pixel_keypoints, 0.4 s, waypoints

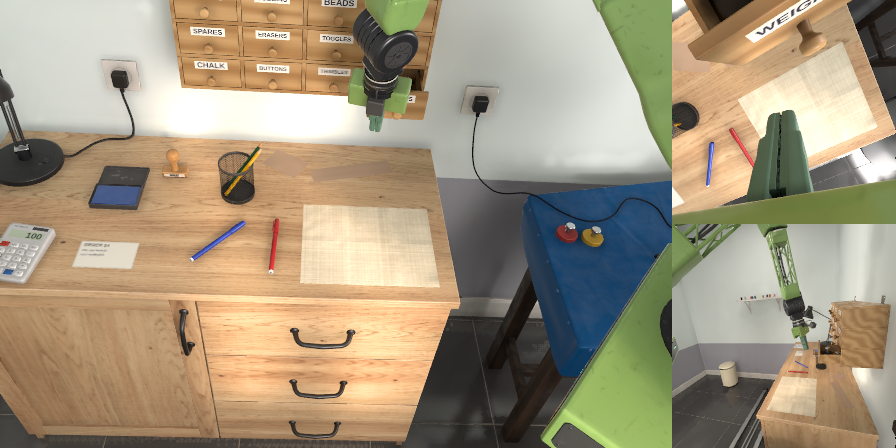R 81 -194 1202, -1 50 86, 97 21 -11, 0. Camera 1764, 6 -69 -72

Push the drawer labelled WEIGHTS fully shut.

R566290519554349518566353517
